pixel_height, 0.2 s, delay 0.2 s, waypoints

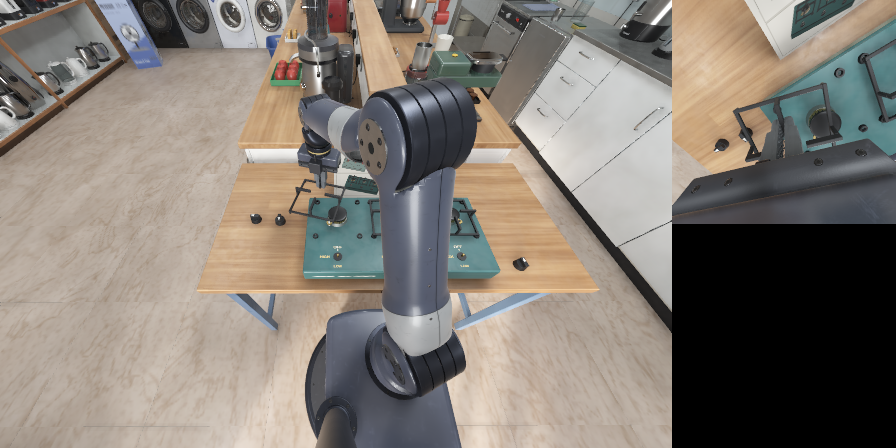R -45 496 502, -1 100 1, 96 1 -26, 5. Base. Head 0 55. Camera 655, 0 82 57, 100 0 0

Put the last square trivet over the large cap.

R336193148500470500495 B500499500 E502495
